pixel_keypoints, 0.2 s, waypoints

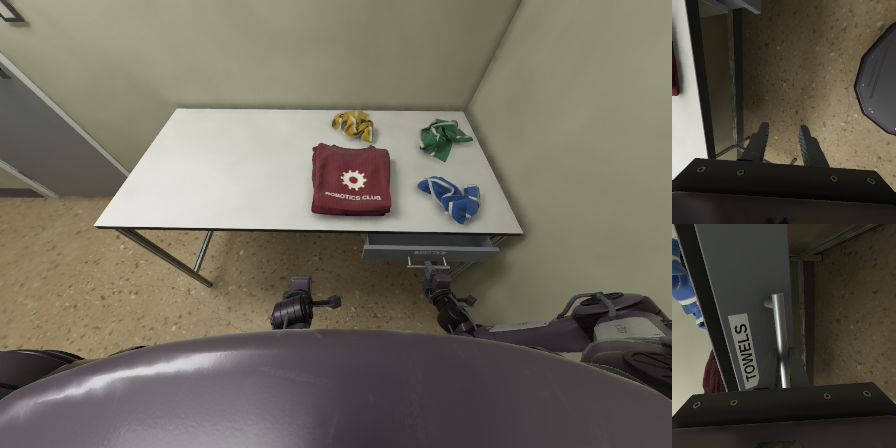R 330 153 807, 1 -53 85, 0 85 53, 12. L -88 195 665, 0 4 100, 0 100 -4, 39. Base. Head 0 57. Camera 1477, 0 -54 -84

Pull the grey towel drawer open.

R605609486592565492591571484 L463614499 B500500500
